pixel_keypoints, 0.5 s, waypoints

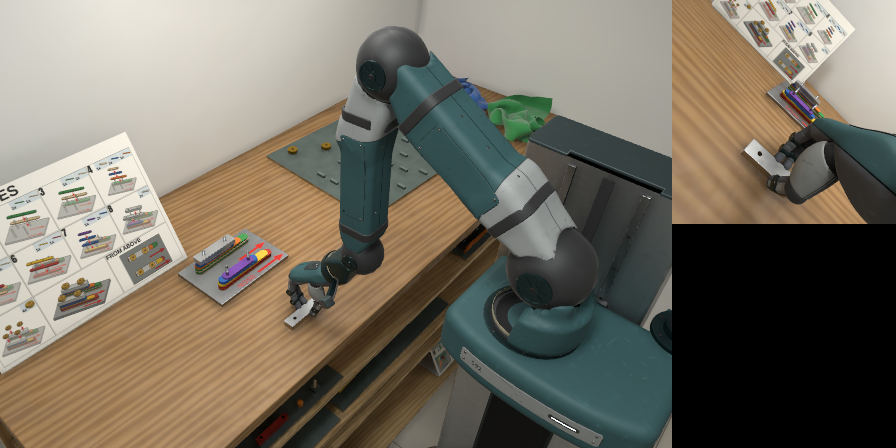R -58 168 1215, -3 77 64, -77 -43 47, 18, tips 15 31 124, 23 64 125, 6 64 125. Base. Camera 924, 3 -77 -64

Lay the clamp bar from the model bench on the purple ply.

R466523476470594481462586475t503528488i498485495m500487495
